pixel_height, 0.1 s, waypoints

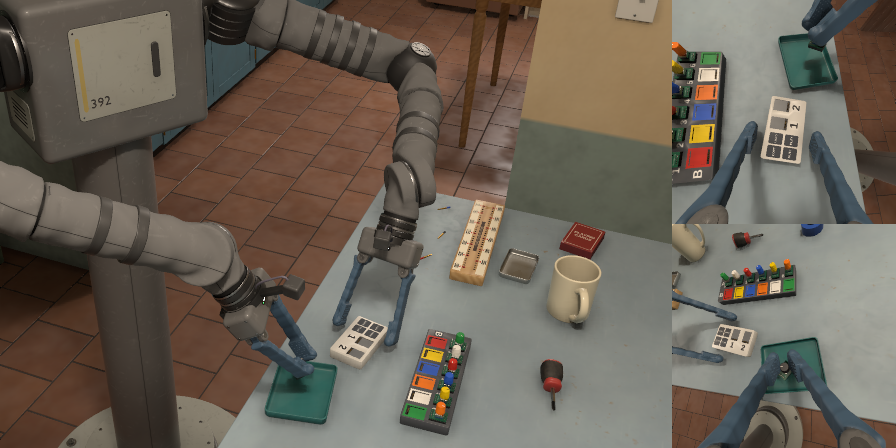R -16 869 921, 55 83 6, -13 16 -98, 12. L 87 911 1054, -25 85 -46, -87 1 50, 82. Camera 940, 2 56 83, 100 -4 0

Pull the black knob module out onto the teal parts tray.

R302375040500499499488 L374289089500500500500
